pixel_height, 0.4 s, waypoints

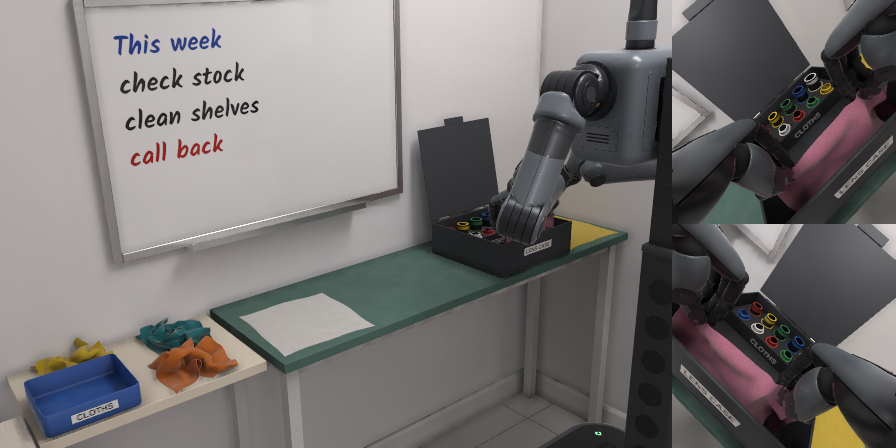R 592 617 1908, -1 100 1, -70 -2 72, 0, tips 17 47 119, 25 59 125, 6 58 125, -13 51 120. L 457 616 1814, 0 100 2, 45 2 -89, 0, tips 19 -42 122, 24 -56 126, 6 -49 125, -13 -48 121. Base. Camera 740, -1 30 95, 100 5 0

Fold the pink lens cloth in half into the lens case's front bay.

R538219108504500503500t504523488i498477490m500487494r500501500 L500231109503500503500t503469483i498525488m500512493r500500500 B500500500
